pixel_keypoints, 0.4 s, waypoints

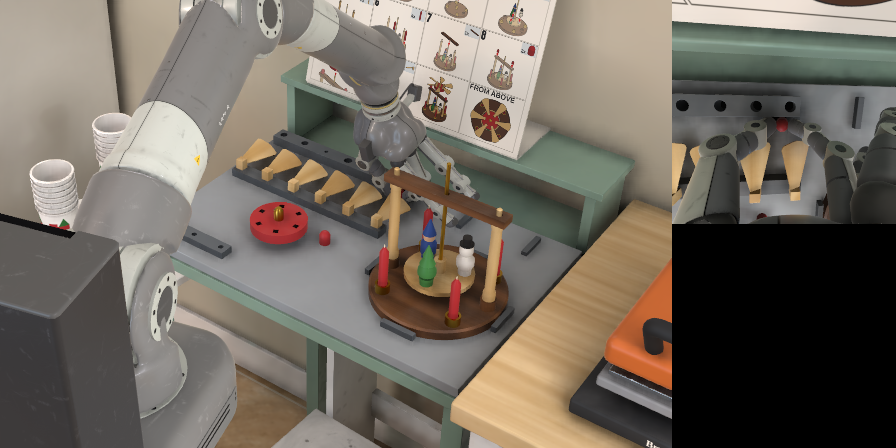R 106 -58 1856, 20 68 70, 79 31 -52, 14, tips 0 -22 176, 30 123 159, 0 15 178, -30 119 162. Camera 1095, 2 -81 -59

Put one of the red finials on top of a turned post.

R551364499557441497568447501t500508497i500487511m500489495r500491507
